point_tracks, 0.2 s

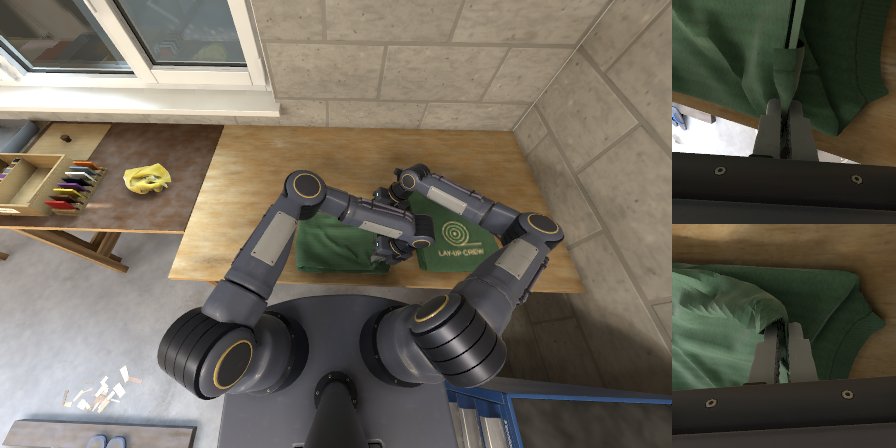R 145 -39 895, -39 44 81, 92 21 32, 7. L 132 116 810, -38 44 81, 92 21 32, 5. Base. Head -2 61. Camera 1586, 0 -48 -87
0: (393.6, 195.0, 0.798)
1: (371.3, 211.6, 0.891)
2: (377.8, 213.3, 0.900)
10: (396.0, 244.7, 0.713)
11: (378.1, 258.6, 0.814)
12: (371.5, 257.4, 0.806)
base: (0.000, 0.000, 0.000)
head: (-0.042, 1.063)

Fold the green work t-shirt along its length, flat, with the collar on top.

0: (395.6, 194.4, 0.797)
1: (372.6, 210.9, 0.889)
2: (379.0, 212.7, 0.898)
10: (398.0, 245.1, 0.710)
11: (378.8, 258.8, 0.811)
12: (373.6, 257.8, 0.804)
head: (-0.044, 1.063)
